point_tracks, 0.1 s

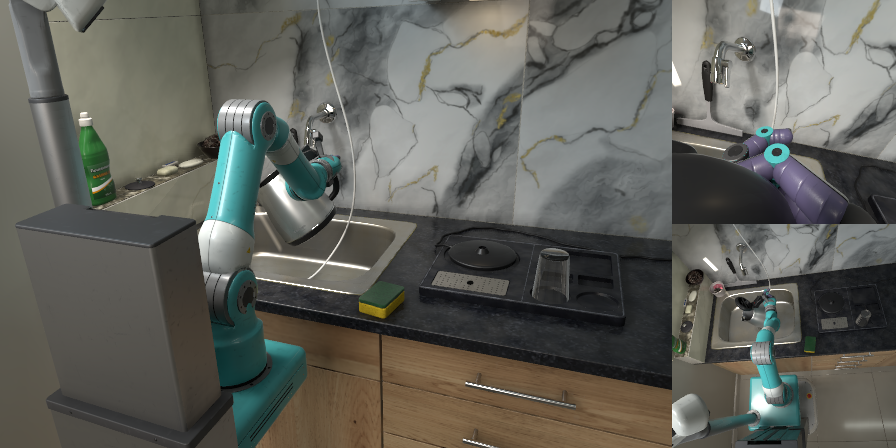R 5 -171 1401, 31 -36 88, 91 -13 -38, 0, tips 0 1 109, 10 -29 44, -10 -28 44. Camera 594, -5 -93 -36
0: (321.2, 169.3, 1.295)
1: (333.4, 157.1, 1.404)
2: (340.5, 155.7, 1.397)
3: (0.000, 0.001, 0.109)
4: (0.010, -0.029, 0.044)
5: (-0.010, -0.028, 0.044)

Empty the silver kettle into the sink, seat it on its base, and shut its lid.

0: (318.2, 167.0, 1.296)
1: (331.0, 156.6, 1.406)
2: (337.6, 153.8, 1.398)
3: (0.000, -0.001, 0.109)
4: (0.010, -0.003, 0.023)
5: (-0.010, 0.018, 0.020)
